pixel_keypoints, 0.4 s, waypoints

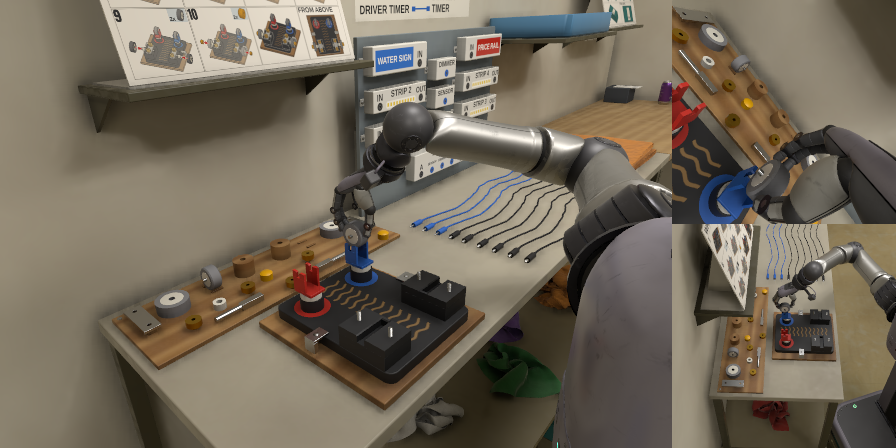R 32 6 755, 6 91 42, -73 -25 64, 36, tips 13 14 104, 20 63 105, 6 63 105, -8 36 47. Base. Camera 426, -5 -91 -40

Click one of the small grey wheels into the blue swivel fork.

R514404503527512509509502496t502523494i499488497m500488497r500500500 B500500500
